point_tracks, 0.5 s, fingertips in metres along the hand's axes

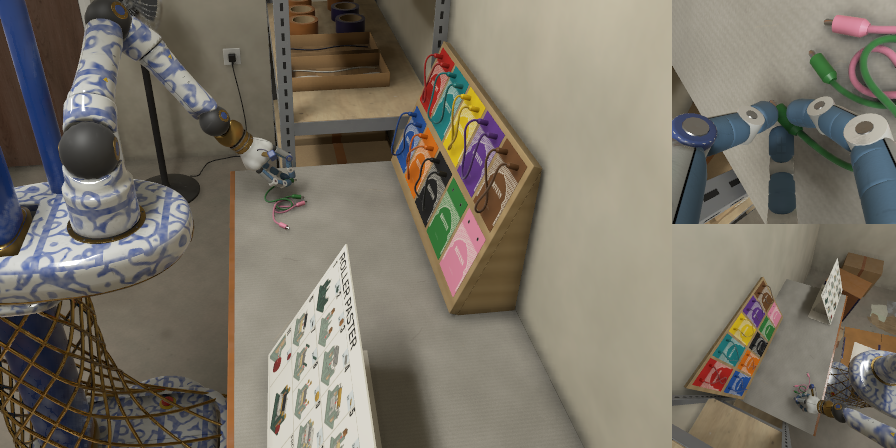R -129 -122 1779, 66 51 56, -72 65 24, 9, tips 0 -14 147, 12 4 147, -11 4 146. Base. Camera 963, -1 -82 -57
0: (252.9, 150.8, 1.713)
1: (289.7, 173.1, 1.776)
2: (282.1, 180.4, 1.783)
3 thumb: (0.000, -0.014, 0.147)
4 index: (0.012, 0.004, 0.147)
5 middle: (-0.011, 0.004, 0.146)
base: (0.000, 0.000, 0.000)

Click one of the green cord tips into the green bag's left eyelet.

0: (253.0, 150.9, 1.713)
1: (288.6, 174.4, 1.777)
2: (283.3, 179.5, 1.782)
3 thumb: (0.000, -0.014, 0.146)
4 index: (0.003, 0.003, 0.143)
5 middle: (-0.001, 0.002, 0.142)
